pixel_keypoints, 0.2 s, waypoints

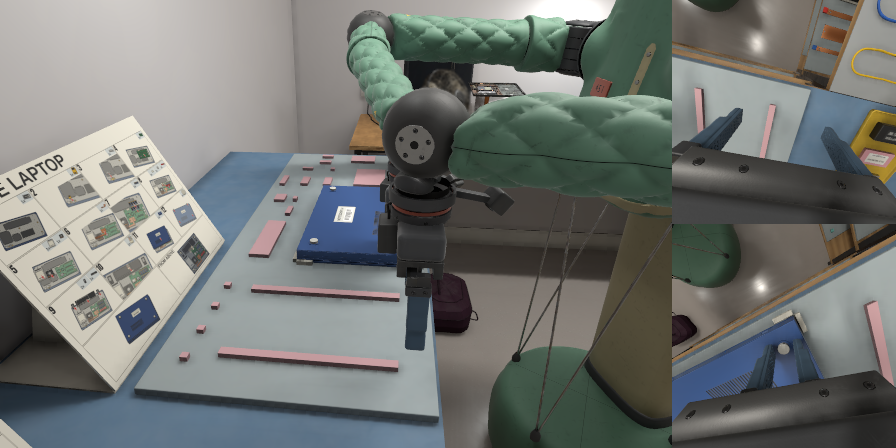R 126 30 875, 2 90 44, -38 42 -83, 26. L 93 97 561, 2 90 44, -13 44 -89, 110. Base. Camera 467, -1 -90 -44

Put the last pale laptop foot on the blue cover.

R570432499572510510562534488 L583484500 B500500500
